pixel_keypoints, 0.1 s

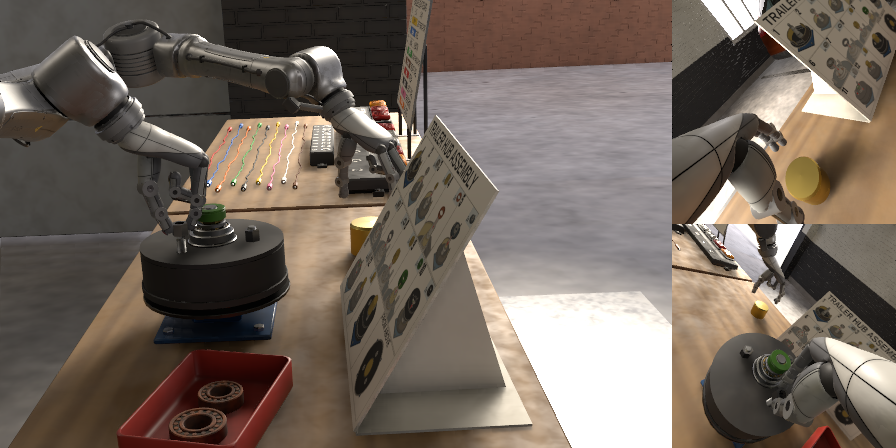R -209 -3 1118, 4 95 30, 92 -15 36, 5, tips 16 35 134, 17 64 135, 7 48 68, -11 46 60. L 56 -50 1430, 4 95 30, -87 -12 48, 88, tips 10 1 134, 26 -103 135, 7 -103 136, -11 -43 71. Base. Camera 487, -4 -95 -30

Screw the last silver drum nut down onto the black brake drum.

R336373502338506503352503501t502518494i504482494m500499500r500499500 L530351500503450501561460499t500500500i500500500m500500500r500500500 B500500500
